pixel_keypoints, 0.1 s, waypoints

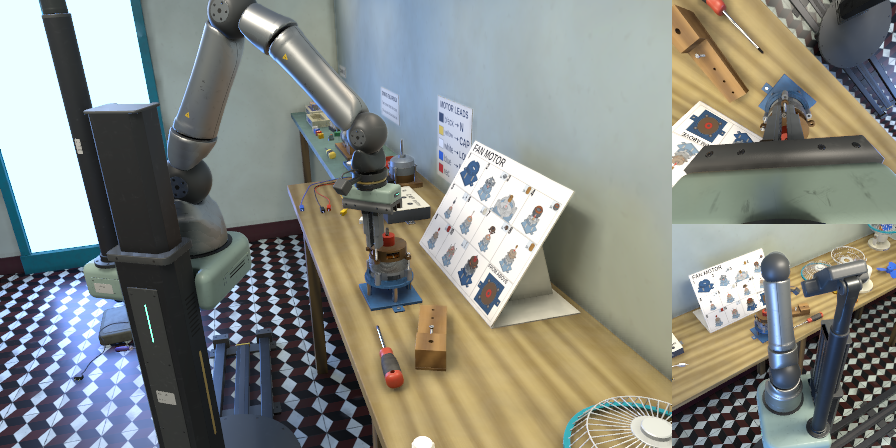R 79 35 1117, 9 92 38, -83 -14 55, 7. Base. Camera 610, -7 -92 -38

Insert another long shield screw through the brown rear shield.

R535457508542539509534537506 B500500500
